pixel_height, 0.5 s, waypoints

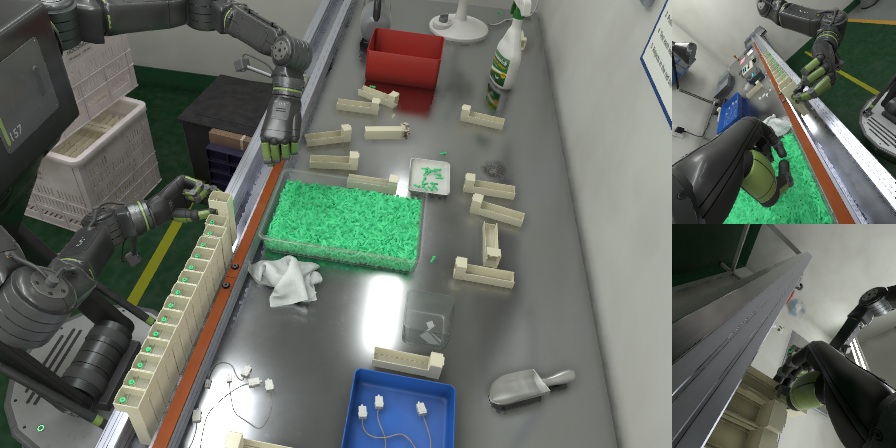R -192 754 821, 99 0 -11, 11 -3 99, 0, tips 14 40 124, 23 52 125, 6 53 125, -10 43 56, -22 42 51. L -97 730 942, 1 100 -1, 18 1 98, 0, tips 17 -37 106, 19 -54 108, 7 -44 66, -10 -41 59, -22 -40 53. Base. Camera 870, 3 69 72, 100 -4 0

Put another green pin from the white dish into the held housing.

R223217088500500500500t500511496i499494497m500495498r500500500l501500501 L274161140500500500500t500497499i501503499m500500500r500500500l500500500 B500500500
